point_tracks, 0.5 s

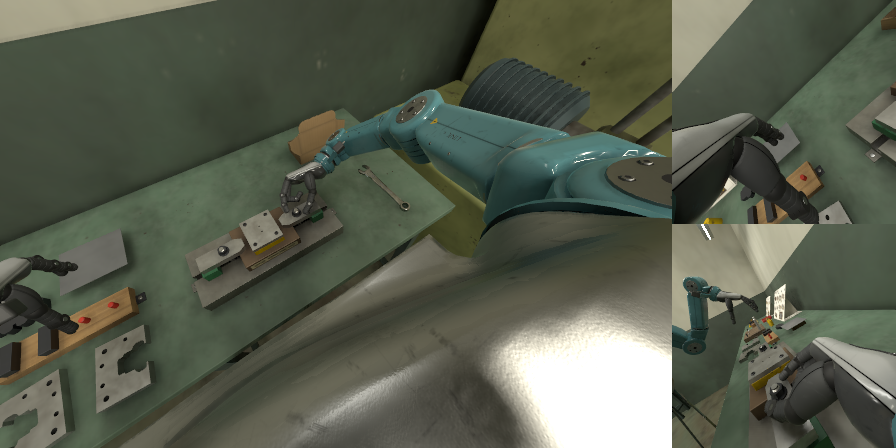R -106 -40 595, -8 99 -15, -100 -7 7, 20, tips 15 22 124, 16 71 125, 6 44 74. L -458 122 381, 0 51 86, 55 72 -42, 96, tips 15 12 123, 21 -106 124, 4 -106 125. Base. Head -34 59. Camera 1442, 0 -51 -86
0: (299.9, 165.0, 0.613)
1: (302.7, 208.3, 0.594)
2: (287.7, 207.3, 0.597)
3: (0.015, 0.022, 0.124)
4: (0.016, 0.071, 0.125)
5: (0.006, 0.044, 0.074)
10: (-33.7, 272.2, 0.278)
11: (67.7, 325.8, 0.357)
12: (64.6, 267.5, 0.406)
13: (0.015, 0.012, 0.123)
14: (0.021, -0.106, 0.124)
15: (0.004, -0.106, 0.125)
base: (0.000, 0.000, 0.000)
head: (-0.587, 1.036)

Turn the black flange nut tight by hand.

0: (299.6, 165.6, 0.613)
1: (301.5, 208.8, 0.595)
2: (288.9, 208.0, 0.597)
3: (0.015, 0.026, 0.124)
4: (0.015, 0.066, 0.125)
